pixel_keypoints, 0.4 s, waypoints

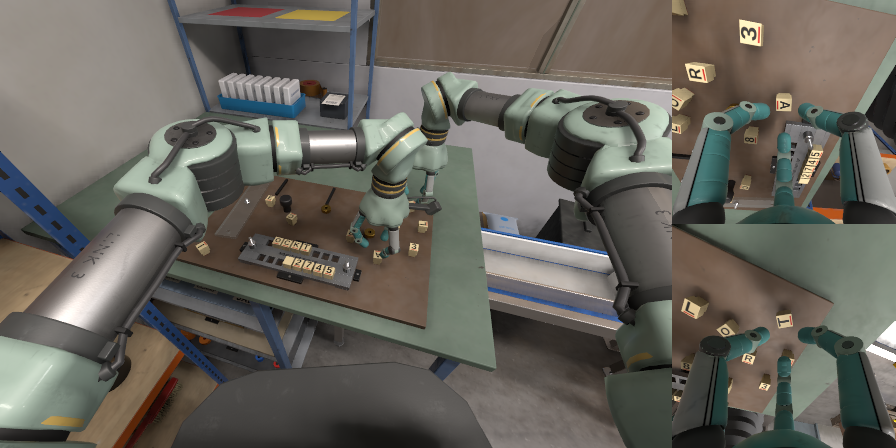R 211 -81 696, 0 71 71, 92 28 -28, 38, tips 0 -27 147, 23 14 147, -23 14 147. L 93 42 585, 0 71 71, 37 66 -65, 39, tips 0 27 147, 23 -14 146, -24 -14 147. Base. Head -3 45. Camera 1426, 0 -71 -71

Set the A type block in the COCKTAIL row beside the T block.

R588395529565451522590458530i500500500m500500500 L548469513547544514537519507t500499500i500500501m500500500
